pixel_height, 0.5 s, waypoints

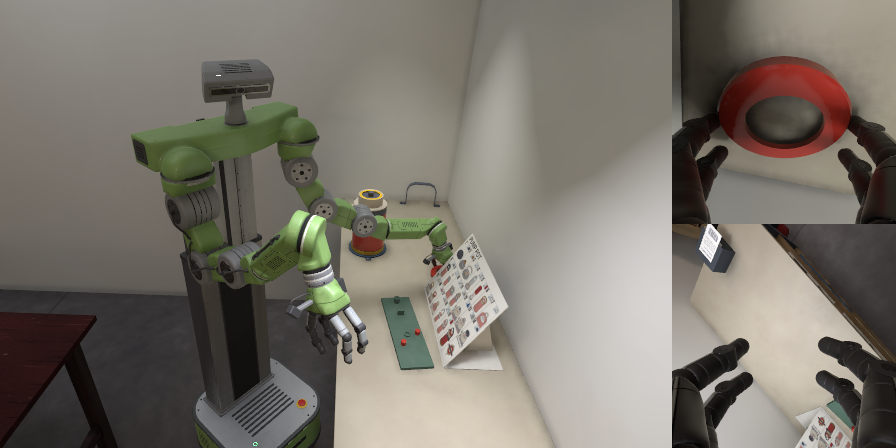R 24 659 647, 29 91 -28, -64 41 66, 64, tips 19 -40 146, 18 40 146, -18 40 146, -18 -40 146. L 497 1064 1495, 37 91 17, -41 0 91, 115, tips 19 65 147, 18 -66 147, -18 -65 147, -18 64 147. Base. Camera 1086, 1 49 87, 100 -2 0

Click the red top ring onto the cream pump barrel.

R340347427500500500501t500500500i500500500m500500500r500499500 L447270021500500500501t500502500i500501500m500513499r500486499 B500500500
